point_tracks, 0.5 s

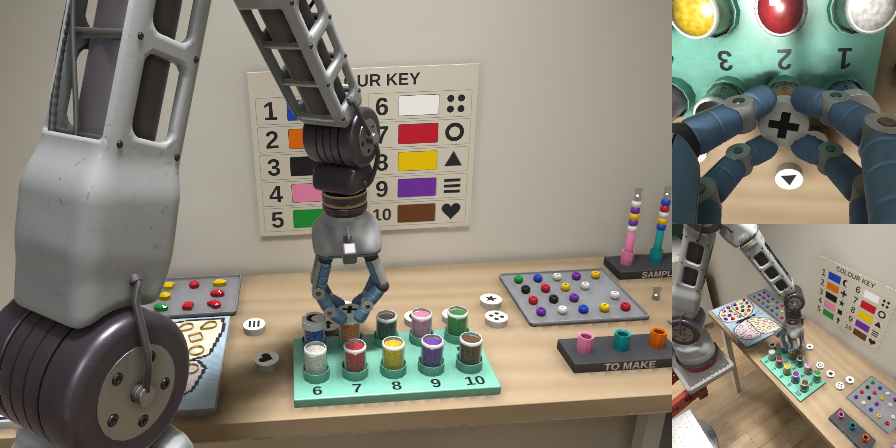R 19 118 898, 5 92 39, -100 7 -5, 8, tips 19 -12 145, 18 12 145, -18 12 145, -18 -13 145. Camera 537, -3 -92 -39
0: (345.0, 228.9, 0.851)
1: (358.4, 305.8, 0.898)
2: (338.5, 307.3, 0.897)
3: (0.019, -0.012, 0.145)
4: (0.018, 0.012, 0.145)
5: (-0.018, 0.012, 0.145)
6: (-0.018, -0.013, 0.145)

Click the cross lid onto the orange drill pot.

0: (345.2, 235.6, 0.855)
1: (355.6, 312.0, 0.902)
2: (341.6, 313.0, 0.901)
3: (0.018, -0.001, 0.140)
4: (0.019, -0.006, 0.136)
5: (-0.018, -0.006, 0.137)
6: (-0.018, 0.006, 0.136)
